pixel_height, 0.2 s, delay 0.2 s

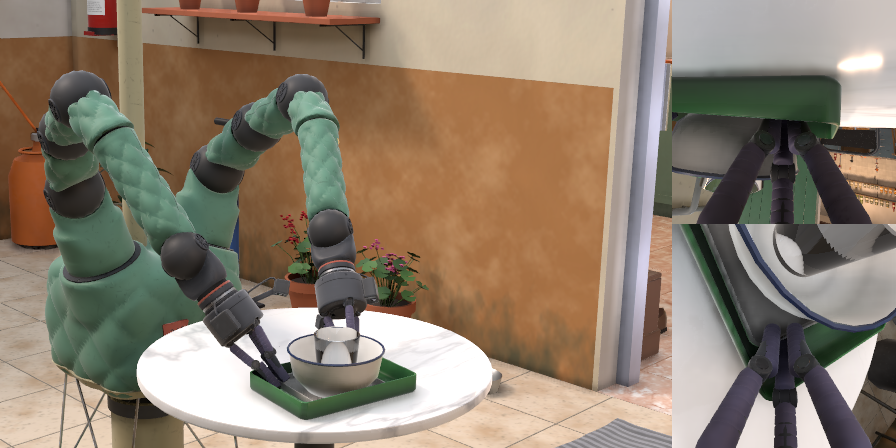R -80 622 1619, 63 74 -23, 57 -64 -51, 8. L 34 622 1700, 16 74 -66, 67 41 62, 6. Camera 645, 0 22 97, 100 -1 0

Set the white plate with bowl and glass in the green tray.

R278377022500499500492 L349360022500501500494
